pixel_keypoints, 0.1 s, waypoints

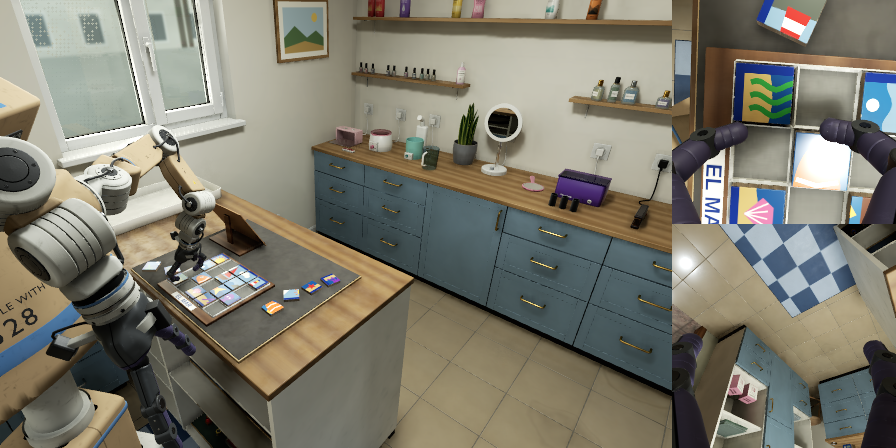R -196 210 512, 29 82 50, -20 -46 86, 126, tips 0 -74 146, 0 74 147. L -502 170 1354, -29 73 62, 58 -39 72, 53, tips 0 35 133, 0 -35 134. Base. Camera 1675, 0 -88 -47

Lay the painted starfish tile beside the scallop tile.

R294647500337824501353682500i500500500 L371532500376563500359583489t500500500i500500500 B500500500
